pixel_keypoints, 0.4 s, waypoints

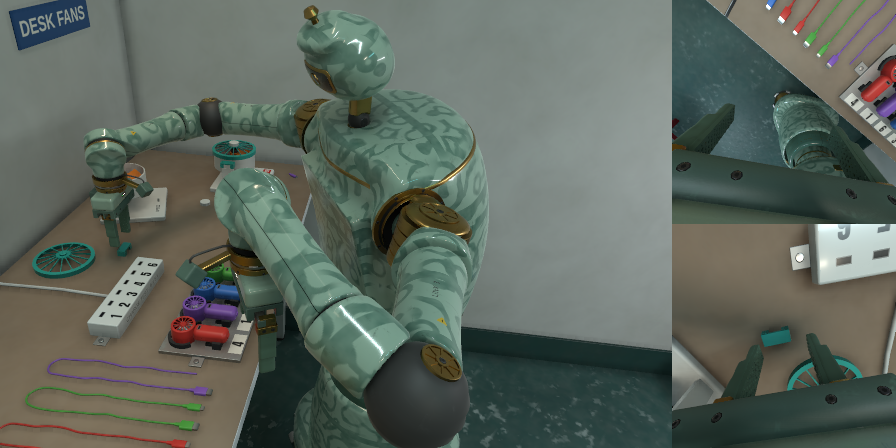R -497 24 1161, -7 86 51, -4 51 -86, 52. L -112 152 709, -6 85 52, -35 -50 79, 110. Base. Camera 707, 7 -85 -51

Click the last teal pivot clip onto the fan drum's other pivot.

R281466528295520526282544527 L419556500 B500500500
